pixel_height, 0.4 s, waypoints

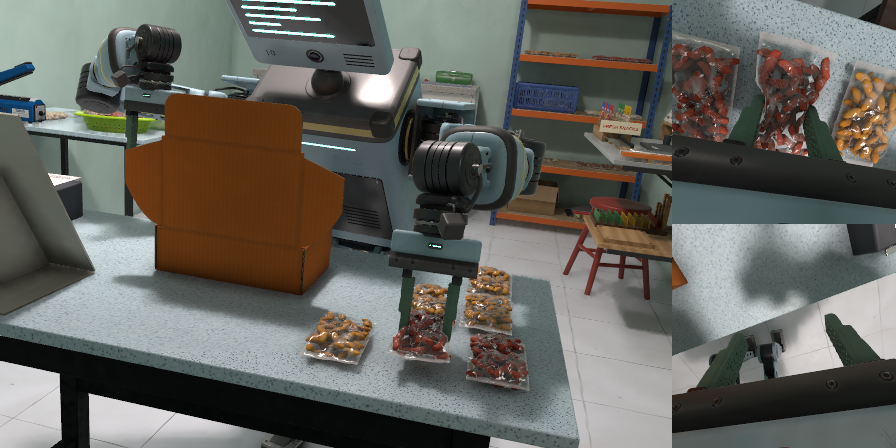R -358 228 1322, -4 100 -8, -92 0 38, 86. L 142 338 776, -6 96 -27, -97 0 24, 43. Base. Camera 382, 2 26 97, 100 -8 0

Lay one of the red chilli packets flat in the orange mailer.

R150148153 L428267119500500500499 B500500500
